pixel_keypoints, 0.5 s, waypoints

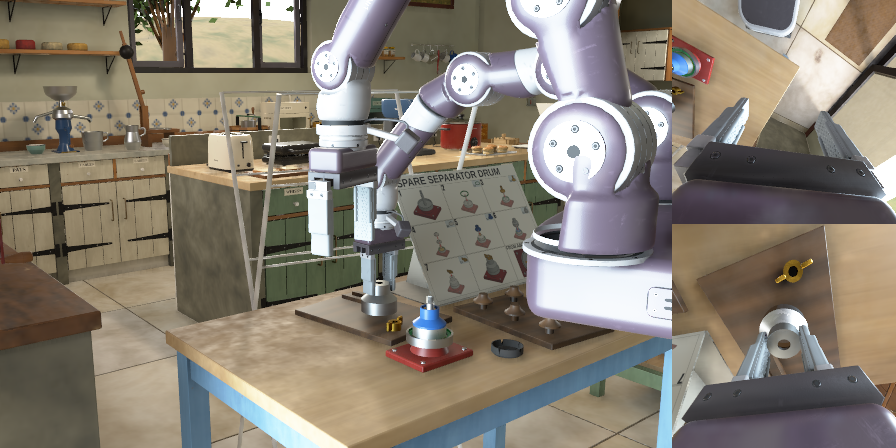R 87 123 1414, 1 98 19, -79 12 -60, 42. L 11 19 944, 1 98 20, -55 17 -82, 94. Base. Camera 1315, -1 -98 -20

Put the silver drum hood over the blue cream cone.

R556445450565535450545541453 L508386499483532499529509499 B500500500
